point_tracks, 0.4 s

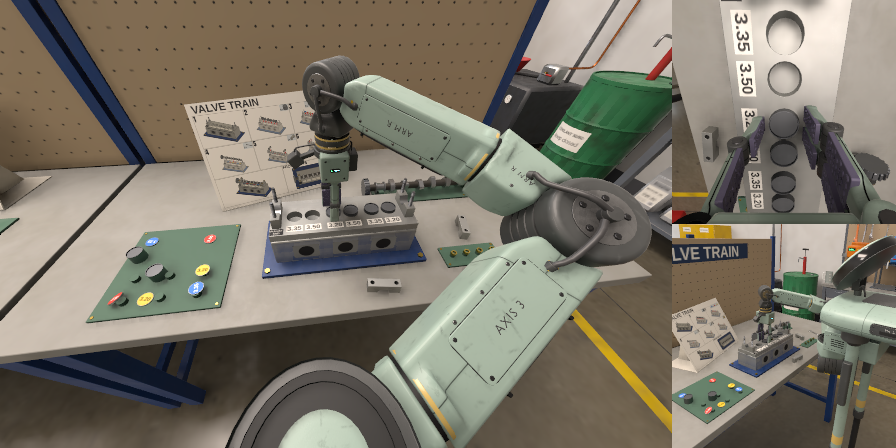R -7 -41 519, 0 71 71, -13 -70 70, 44. Base. Head -7 45. Camera 461, 0 -71 -70
0: (331.5, 158.3, 0.435)
1: (333.7, 214.8, 0.497)
2: (330.4, 197.0, 0.542)
base: (0.000, 0.000, 0.000)
head: (-0.122, 0.781)

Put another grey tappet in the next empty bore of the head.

0: (321.1, 142.7, 0.408)
1: (324.8, 204.5, 0.470)
2: (322.0, 186.6, 0.515)
head: (-0.121, 0.781)
